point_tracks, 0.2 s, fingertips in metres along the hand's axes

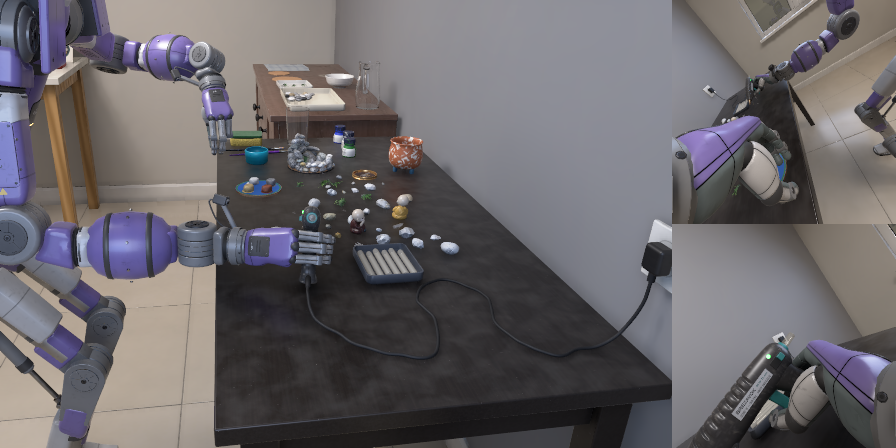R -21 34 1065, 83 8 55, 55 -1 -84, 24, tips 15 18 124, 21 61 125, 5 55 124, -12 60 121. L -297 -191 1468, -3 92 39, -41 -37 84, 33, tips 15 -23 124, 23 -71 125, 7 -71 125, -10 -40 66. Base. Camera 506, 3 -92 -39
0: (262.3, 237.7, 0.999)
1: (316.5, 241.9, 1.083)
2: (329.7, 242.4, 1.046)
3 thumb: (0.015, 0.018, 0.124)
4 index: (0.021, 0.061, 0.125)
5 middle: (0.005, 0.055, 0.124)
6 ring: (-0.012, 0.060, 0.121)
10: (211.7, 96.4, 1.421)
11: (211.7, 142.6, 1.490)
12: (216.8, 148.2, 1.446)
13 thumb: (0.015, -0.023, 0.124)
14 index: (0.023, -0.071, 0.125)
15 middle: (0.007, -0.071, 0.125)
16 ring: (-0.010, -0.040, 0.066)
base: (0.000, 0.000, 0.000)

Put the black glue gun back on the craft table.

0: (262.2, 241.8, 1.003)
1: (318.6, 245.8, 1.080)
2: (326.8, 246.3, 1.057)
3 thumb: (0.017, 0.032, 0.122)
4 index: (0.021, 0.054, 0.123)
6 ring: (-0.012, 0.059, 0.121)
10: (211.6, 96.5, 1.421)
11: (211.6, 142.7, 1.490)
12: (216.7, 148.3, 1.446)
15 middle: (0.006, -0.070, 0.125)
